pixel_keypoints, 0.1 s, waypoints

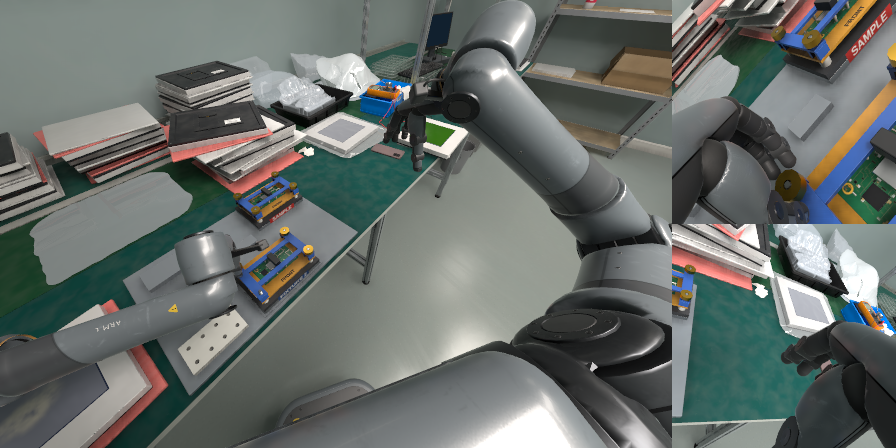R 147 -160 486, 0 66 75, -29 -72 63, 96, tips 17 -13 122, 29 106 123, 6 107 125, -18 107 121. L -256 107 572, -1 66 75, 54 63 -55, 31, tips 17 -23 123, 26 -71 125, 6 -70 125, -13 -40 66. Base. Camera 595, 0 -66 -75

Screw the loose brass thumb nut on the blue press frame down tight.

R581297501 L381516502402569508398551497t500492500i499508500m500505500r500500499 B500500500
